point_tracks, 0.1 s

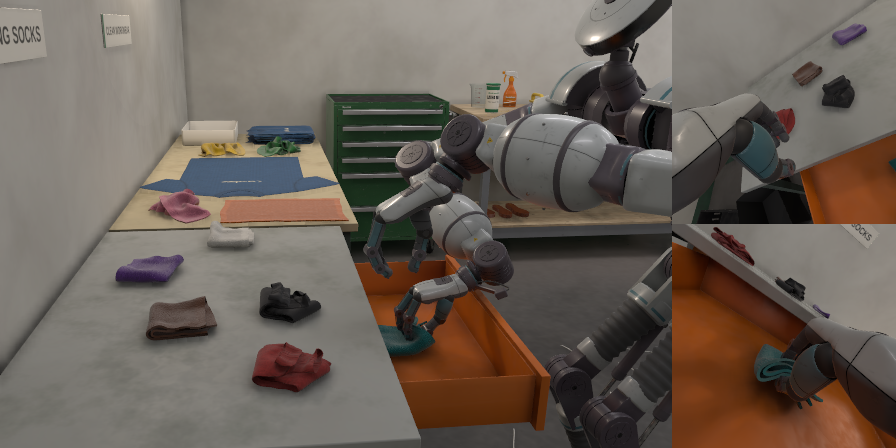R 186 260 1502, -38 90 23, -92 -33 -22, 9, tips 22 43 152, 30 71 154, 6 74 153. L 116 73 1164, 0 95 30, 98 -6 19, 34, tips 21 -31 153, 30 -85 154, 6 -85 155. Base. Camera 1394, 1 -95 -30
0: (434.1, 288.4, 1.474)
1: (418.6, 334.2, 1.505)
2: (407.8, 330.7, 1.498)
3: (0.022, 0.043, 0.152)
4: (0.030, 0.071, 0.154)
5: (0.006, 0.074, 0.153)
10: (400.4, 199.9, 1.128)
11: (412.2, 261.8, 1.169)
12: (384.1, 263.8, 1.159)
13: (0.021, -0.031, 0.153)
14: (0.030, -0.085, 0.154)
15: (0.006, -0.085, 0.155)
base: (0.000, 0.000, 0.000)

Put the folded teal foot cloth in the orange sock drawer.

0: (434.5, 288.3, 1.474)
1: (417.5, 333.6, 1.504)
2: (410.0, 331.2, 1.500)
3: (0.022, 0.052, 0.150)
4: (0.030, 0.066, 0.152)
5: (0.006, 0.073, 0.153)
10: (400.4, 199.8, 1.128)
11: (412.2, 261.7, 1.169)
12: (384.1, 263.7, 1.159)
13: (0.022, -0.031, 0.153)
